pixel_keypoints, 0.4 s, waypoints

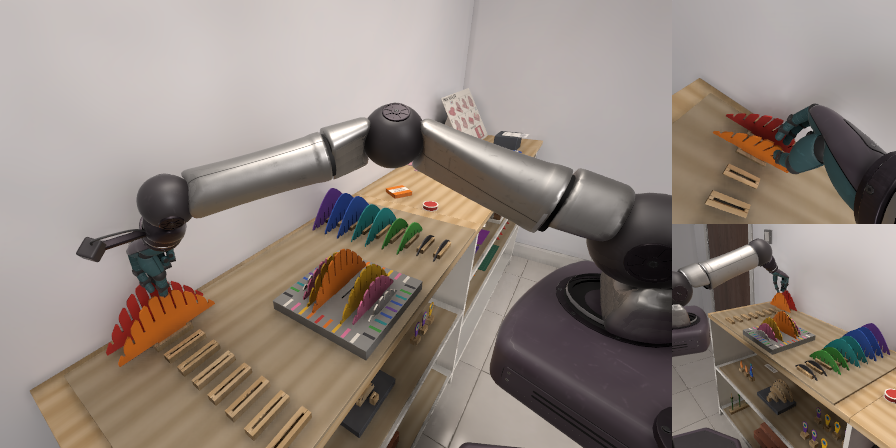R -334 119 623, 1 86 51, -80 -30 53, 14, tips 15 32 124, 24 61 125, 6 61 125, -10 40 66, -21 39 59. Base. Camera 524, -5 -88 -48

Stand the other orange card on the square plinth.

R304527514326609515319600510t500500500i500501500m500500500r500500500l501500499
